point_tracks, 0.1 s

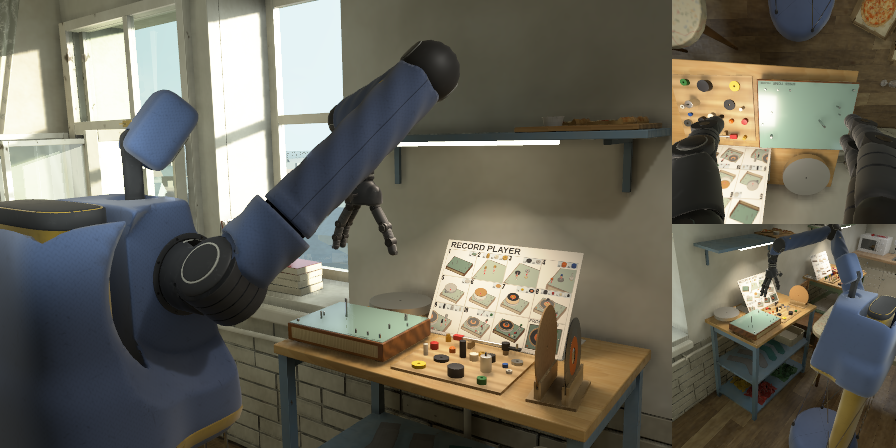R 79 57 1671, 3 99 15, -77 -7 63, 152, tips 0 -92 177, 15 90 178, -15 90 178. Base. Camera 623, -3 -99 -15
0: (362.8, 200.2, 1.653)
1: (389.9, 246.8, 1.617)
2: (339.4, 240.8, 1.726)
3: (0.000, -0.092, 0.177)
4: (0.015, 0.090, 0.178)
5: (-0.015, 0.090, 0.178)
base: (0.000, 0.000, 0.000)

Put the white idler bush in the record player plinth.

0: (362.6, 200.3, 1.653)
1: (389.7, 246.9, 1.617)
2: (339.2, 240.9, 1.726)
